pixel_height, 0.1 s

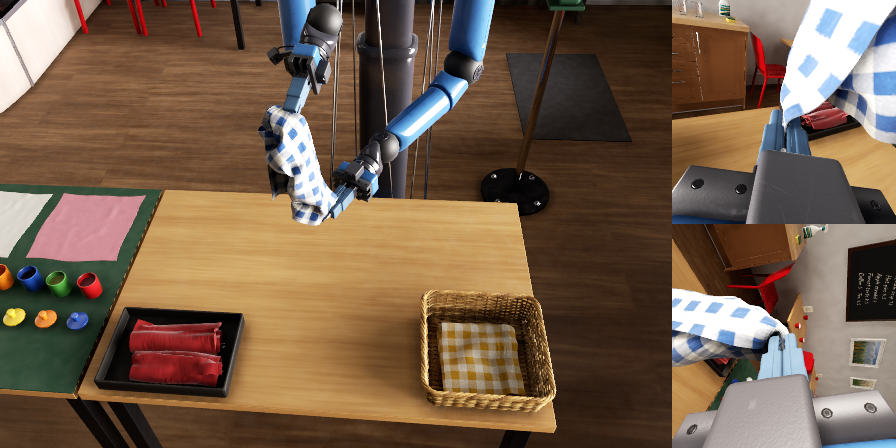R -108 660 960, -29 34 -90, -10 -94 -32, 5. L -39 909 929, -56 11 -82, -83 -1 56, 6. Base. Camera 1156, -2 72 70, 100 3 0

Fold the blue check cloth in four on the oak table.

R289107496500500500499 L329209247500500500499 B500501500
